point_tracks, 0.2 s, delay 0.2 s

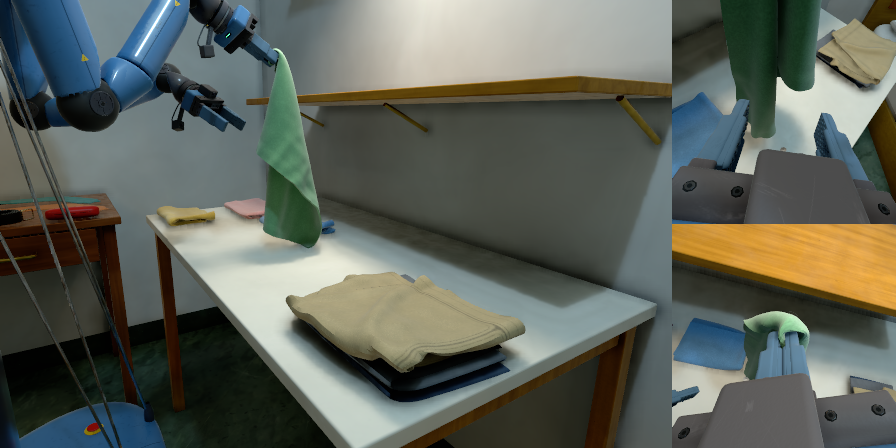R -153 -389 1016, 71 41 57, 68 -18 -71, 4. L -263 -251 1090, 79 58 -19, -38 23 -90, 66. Base. Camera 350, 0 -97 -25
0: (225.8, 22.2, 0.947)
1: (266.5, 59.4, 1.024)
2: (272.5, 54.6, 1.007)
10: (195.2, 97.9, 1.112)
11: (219.6, 123.4, 1.051)
12: (240.1, 122.7, 1.128)
base: (0.000, 0.000, 0.000)

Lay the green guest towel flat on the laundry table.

0: (225.8, 22.2, 0.947)
1: (266.8, 59.2, 1.024)
2: (272.4, 54.7, 1.008)
10: (206.5, 102.8, 1.137)
11: (223.5, 126.4, 1.061)
12: (247.8, 126.0, 1.128)
